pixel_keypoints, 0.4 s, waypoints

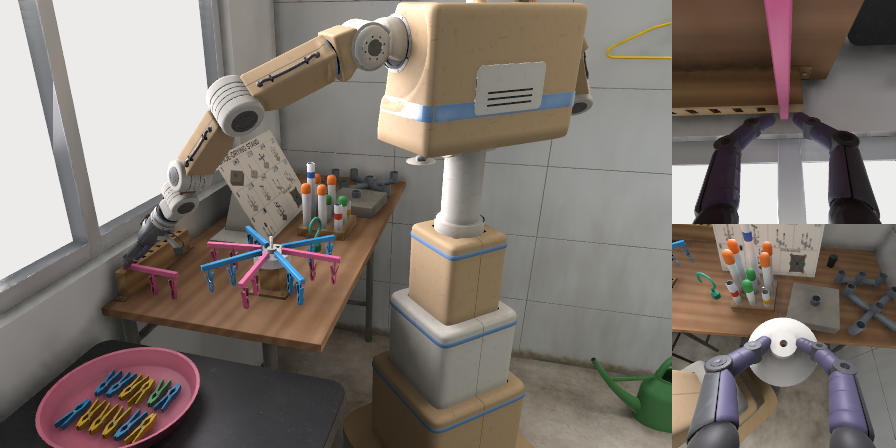R 275 -217 1601, -73 54 41, 23 -37 90, 27, tips 0 -22 146, 0 21 147. L -498 86 1239, -63 63 46, -27 37 -89, 19, tips 0 18 146, 0 -18 146. Base. Camera 648, -1 -92 -38

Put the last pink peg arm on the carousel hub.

R616363500584399504585395496t500507498i500491497 L322515505295564509303555502t500495500i500505500 B500500500
